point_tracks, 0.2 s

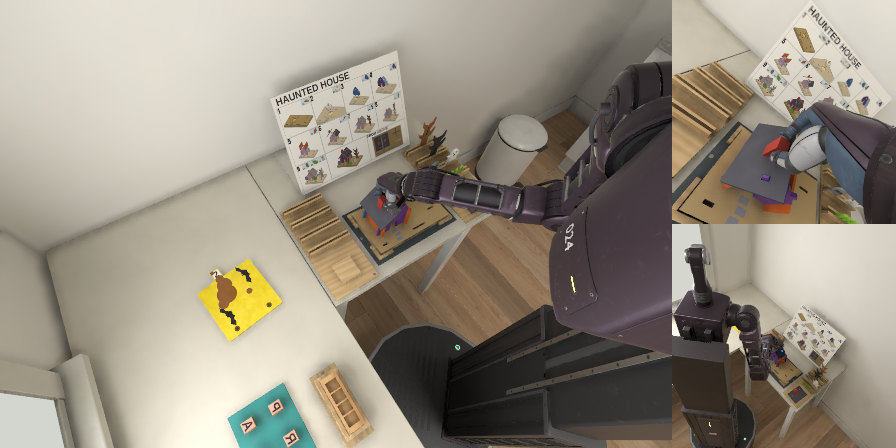R 124 -63 956, -7 49 87, -51 -77 39, 5, tips 13 27 104, 13 51 105, 5 38 53, -9 36 47, -18 35 43. Base. Camera 921, 3 -51 -86
0: (391.4, 171.4, 0.852)
1: (384.8, 202.7, 0.951)
2: (379.4, 195.6, 0.961)
3: (0.013, 0.027, 0.104)
4: (0.013, 0.051, 0.105)
5: (0.005, 0.038, 0.053)
6: (-0.009, 0.036, 0.047)
7: (-0.018, 0.035, 0.043)
base: (0.000, 0.000, 0.000)

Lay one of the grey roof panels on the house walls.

0: (391.7, 171.5, 0.852)
1: (385.3, 203.3, 0.951)
2: (379.4, 195.4, 0.962)
3: (0.013, 0.024, 0.104)
4: (0.013, 0.054, 0.105)
7: (-0.018, 0.036, 0.043)
